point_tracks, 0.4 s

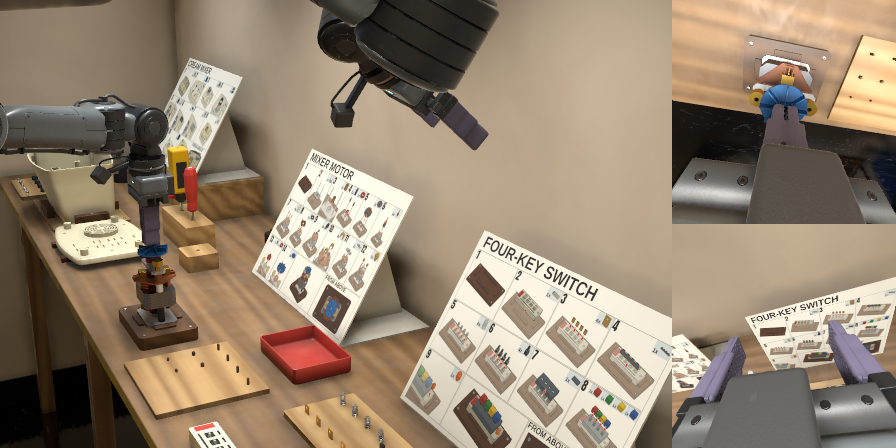R 154 -130 1190, 66 51 55, 42 37 -83, 94. L -339 24 1665, 0 95 31, 45 27 -85, 3. Base. Camera 720, 0 -95 -31
0: (395.3, 68.9, 1.124)
1: (430.5, 112.3, 1.238)
2: (476.3, 136.4, 1.143)
10: (145.5, 172.4, 1.628)
11: (151.6, 237.7, 1.655)
12: (148.2, 234.2, 1.674)
base: (0.000, 0.000, 0.000)

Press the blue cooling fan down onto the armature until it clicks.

0: (395.4, 68.8, 1.123)
1: (430.7, 112.2, 1.237)
2: (476.4, 136.4, 1.143)
10: (145.8, 176.2, 1.630)
11: (152.2, 241.6, 1.656)
12: (148.2, 237.5, 1.678)
